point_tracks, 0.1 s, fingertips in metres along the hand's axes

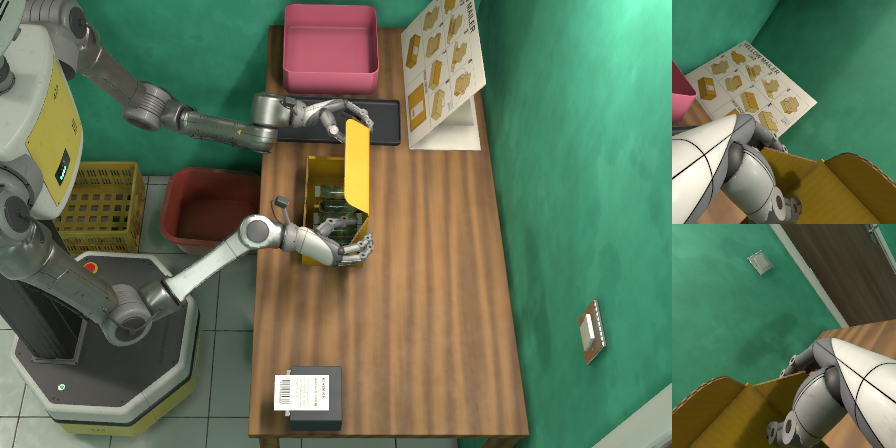R 53 16 1684, 78 -33 54, 58 71 -41, 41, tips 14 20 134, 24 72 135, 7 81 135, -11 70 129. L 61 -215 1826, 74 67 -7, -63 65 -42, 41, tips 14 -20 134, 24 -74 134, 6 -81 135, -12 -70 128. Base. Camera 2418, 4 -52 -85
0: (316.3, 249.2, 1.619)
1: (350.9, 220.7, 1.696)
2: (367.1, 240.2, 1.671)
3 thumb: (0.014, 0.020, 0.134)
4 index: (0.024, 0.072, 0.135)
5 middle: (0.007, 0.081, 0.135)
6 ring: (-0.011, 0.070, 0.129)
10: (323.2, 101.4, 1.834)
11: (352.4, 141.7, 1.813)
12: (367.8, 126.4, 1.839)
13 thumb: (0.014, -0.020, 0.134)
14 index: (0.024, -0.074, 0.134)
15 middle: (0.006, -0.081, 0.135)
16 ring: (-0.012, -0.070, 0.128)
base: (0.000, 0.000, 0.000)

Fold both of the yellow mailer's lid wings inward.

0: (302.2, 263.8, 1.603)
1: (336.6, 233.2, 1.681)
2: (354.3, 254.2, 1.655)
3 thumb: (0.013, 0.019, 0.134)
4 index: (0.025, 0.081, 0.135)
6 ring: (-0.011, 0.082, 0.131)
10: (312.8, 89.9, 1.854)
11: (340.5, 130.5, 1.832)
12: (357.3, 114.7, 1.859)
14 index: (0.025, -0.081, 0.135)
15 middle: (0.007, -0.082, 0.135)
16 ring: (-0.012, -0.082, 0.131)
